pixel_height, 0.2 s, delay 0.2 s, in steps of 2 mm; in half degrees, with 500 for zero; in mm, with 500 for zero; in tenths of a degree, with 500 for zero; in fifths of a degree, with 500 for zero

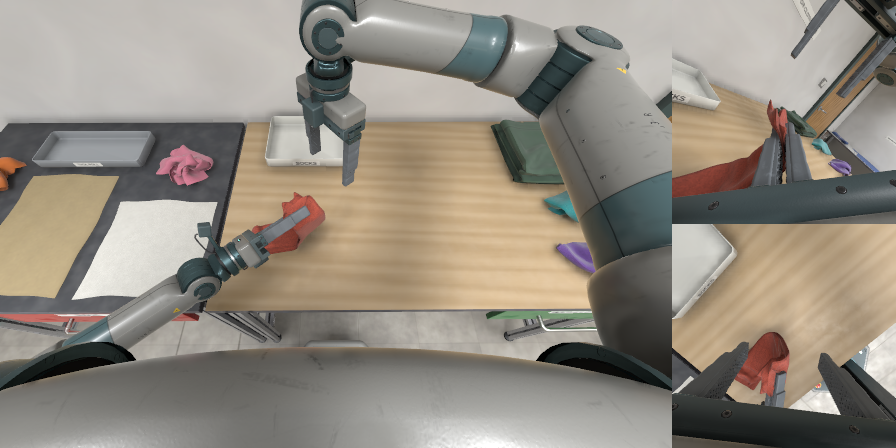R -10 434 398, 0 100 -1, 63 -1 -78, 101. L -78 541 343, 78 0 63, 43 -73 -53, 5. Base. Head 0 60. Camera 1508, 0 87 50, 100 0 0

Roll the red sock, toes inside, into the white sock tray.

R330162537500500500500 L302211483432500444495 B500500500
